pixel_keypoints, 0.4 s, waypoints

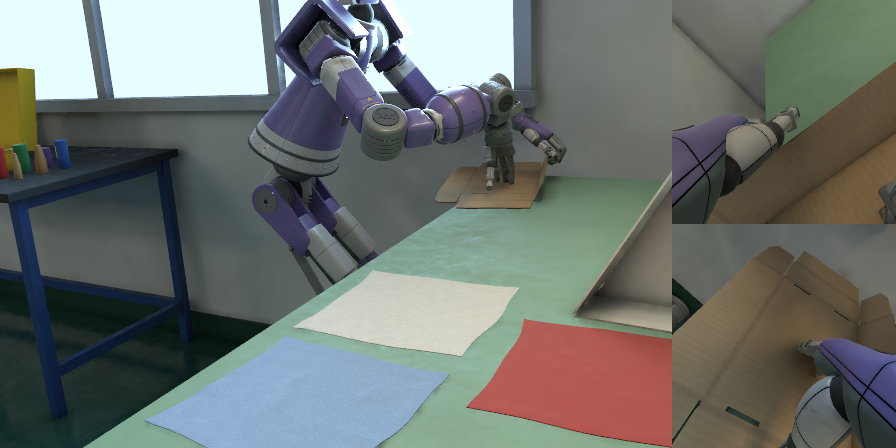R 380 -93 1766, -3 100 5, 39 -3 92, 96, tips 15 -6 124, 25 140 101, 5 151 104, -13 131 109. L 511 -147 1867, 9 95 31, -95 -1 32, 0, tips 65 -96 80, 23 -80 104, 5 -84 111, -13 -79 107. Base. Camera 1228, -8 -96 -27

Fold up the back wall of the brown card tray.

R658372504650444501658448501t500500500i500499501m500498501r501498501 L691341502687410502695410502i500500500m500500501r500501499 B500500500
